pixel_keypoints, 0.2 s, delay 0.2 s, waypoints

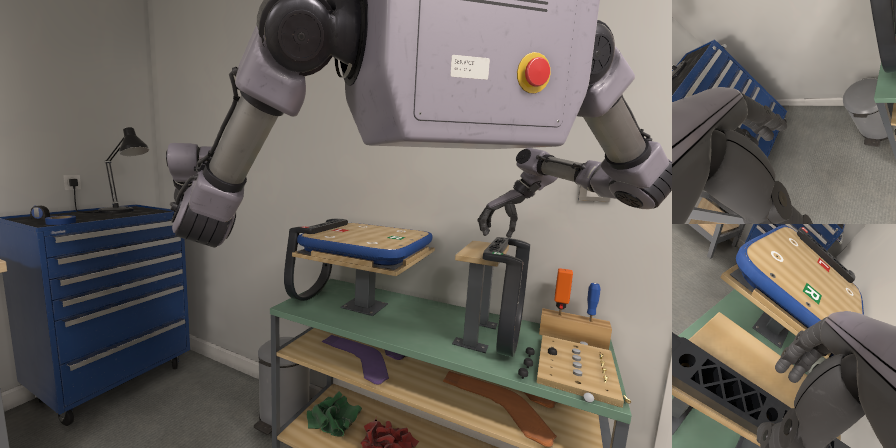R 501 26 1137, -2 99 17, -85 -10 51, 50, tips 15 14 124, 23 80 126, 5 79 125, -14 80 121, -35 80 109. L -389 14 1036, -2 99 17, 24 17 -96, 96, tips 15 12 123, 26 -105 124, 5 -106 125, -16 -106 122, -40 -102 103. Base. Camera 1263, 2 -99 -17

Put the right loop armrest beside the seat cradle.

R662469505668528507648524503t500500500i500500500m500500500r500500500l500500500 L361442500 B500500500
